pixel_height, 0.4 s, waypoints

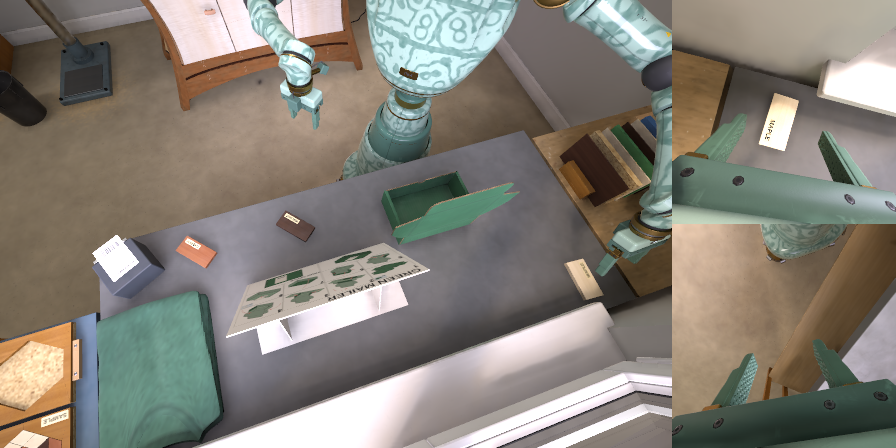R -93 735 638, 0 100 0, 85 0 -53, 70. L 717 741 187, 12 90 -41, -95 -2 -32, 90. Base. Camera 872, 0 93 37, 100 0 0

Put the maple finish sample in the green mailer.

R304118137 L610269101499506498500 B500500499
